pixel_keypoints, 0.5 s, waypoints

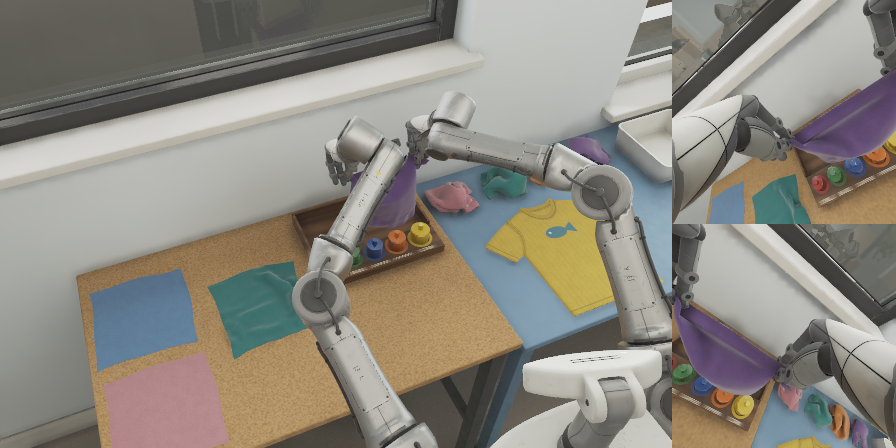R 200 -164 1530, 2 68 73, -38 -67 64, 0, tips 17 44 135, 25 53 136, 8 51 135, -11 51 132. L 25 -110 1484, 2 69 73, 37 67 -64, 0, tips 19 -55 132, 28 -60 137, 5 -42 131, -11 -51 131. Base. Camera 1338, -2 -68 -73

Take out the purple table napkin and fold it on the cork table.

R582340501580402501576395501t505537480i494478490m497490494r500500500 L509371501510433501507425501t503473485i491528488m500501499r500500500 B499500500
